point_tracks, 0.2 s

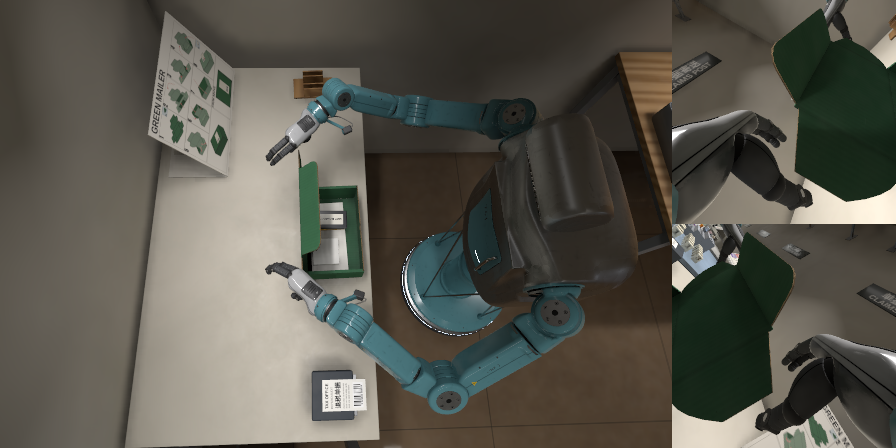R -148 -193 1122, -59 46 66, -47 47 -75, 78, tips 15 0 124, 21 94 125, 4 93 125. L -129 145 1009, -61 9 79, 54 77 34, 78, tips 15 0 125, 21 -93 125, 4 -93 125. Base. Camera 1218, 3 -32 -95
0: (304.9, 126.6, 1.043)
1: (291.3, 147.7, 1.159)
2: (271.1, 159.7, 1.085)
3: (0.015, 0.000, 0.124)
4: (0.021, 0.094, 0.125)
5: (0.004, 0.093, 0.125)
10: (310.4, 282.5, 0.915)
11: (294.6, 295.1, 1.026)
12: (271.6, 266.8, 0.993)
13: (0.015, 0.000, 0.125)
14: (0.021, -0.093, 0.125)
15: (0.004, -0.093, 0.125)
base: (0.000, 0.000, 0.000)

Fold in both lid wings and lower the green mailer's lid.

0: (305.7, 127.4, 1.042)
1: (292.1, 148.5, 1.158)
2: (271.8, 160.5, 1.085)
3: (0.015, 0.001, 0.124)
5: (0.004, 0.094, 0.125)
10: (311.3, 281.3, 0.916)
11: (295.4, 294.1, 1.027)
12: (272.4, 265.7, 0.994)
